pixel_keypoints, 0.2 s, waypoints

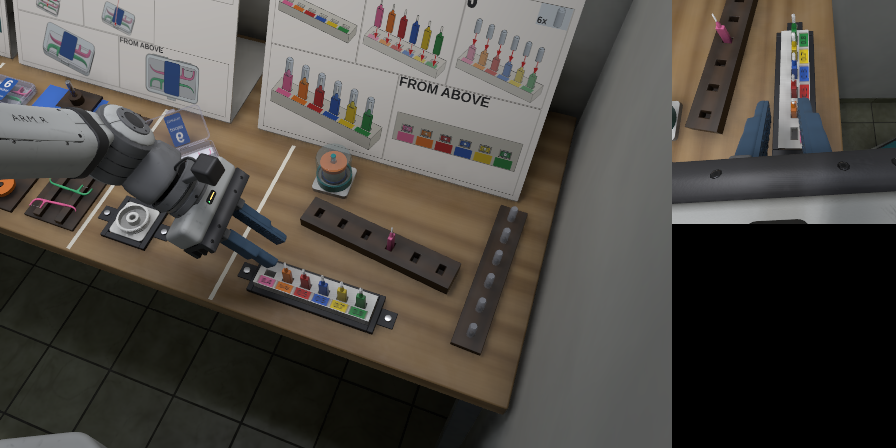R -83 30 768, 72 52 46, -29 83 -49, 24. Base. Camera 741, -3 -54 -84

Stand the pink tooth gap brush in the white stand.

R394482449470496485475542485 B500500500
